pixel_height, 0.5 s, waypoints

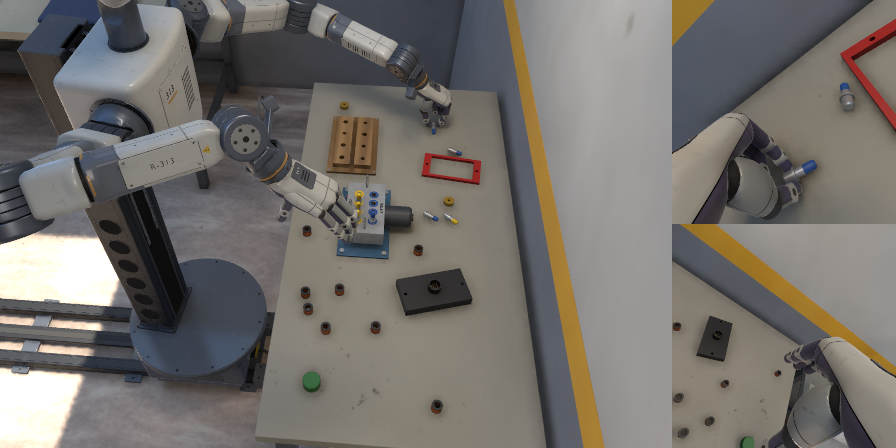R -33 772 641, 0 100 0, 99 0 -17, 96, tips 15 -12 123, 21 106 124, 4 106 125, -13 107 122, -28 104 102. L 282 1127 1298, 0 100 0, -100 0 3, 4, tips 16 -32 124, 16 -59 126, 7 -44 66, -10 -42 59, -21 -41 53. Base. Camera 1144, 0 77 63, 100 0 0

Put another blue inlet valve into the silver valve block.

R315220372 L433124014535500499508t500504501i499492499m500500505r500502505l500500503 B500500500
